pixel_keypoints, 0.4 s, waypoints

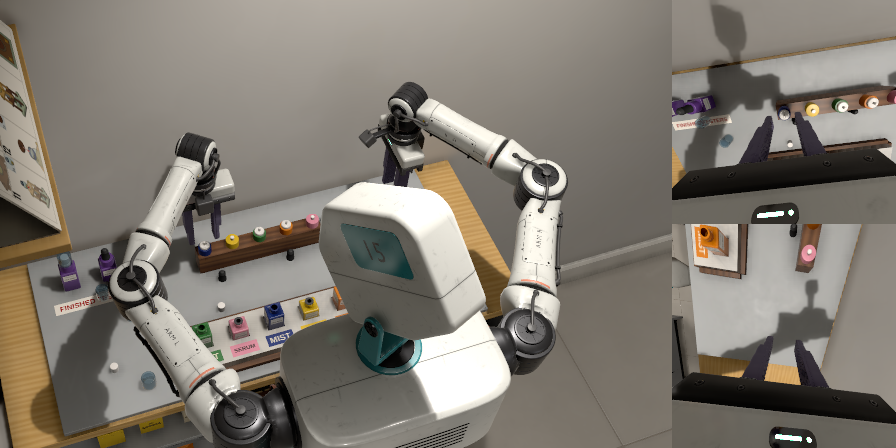R 121 -79 2026, -6 60 80, -35 -77 54, 40. L -274 21 1960, -6 60 80, 93 -25 26, 41. Base. Camera 1728, 7 -59 -80

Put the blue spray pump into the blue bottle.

R562388500 L364461501381509501353520501 B500500500
